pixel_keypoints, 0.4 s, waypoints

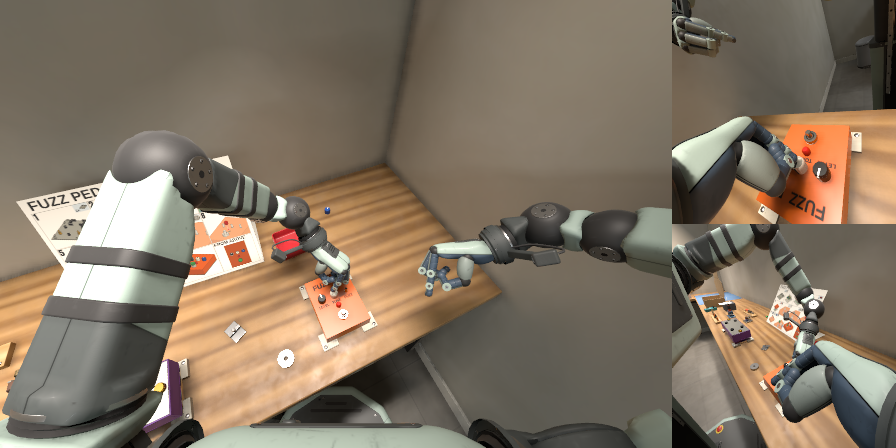R 161 114 437, -44 89 12, -82 -45 36, 0, tips 18 37 68, 15 40 105, 5 37 62, -8 33 56. L -6 150 600, -3 86 51, -96 -17 23, 0, tips 19 -38 68, 15 -39 104, 5 -36 63, -9 -34 56. Base. Head 0 52. Camera 645, 0 -62 -79

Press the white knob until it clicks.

R628505500598603500587593500t500500499i500500500m500500501r500500501 L498538517493596516501599516t499501499i500500500m500500500r500500500 B500500500 E500500
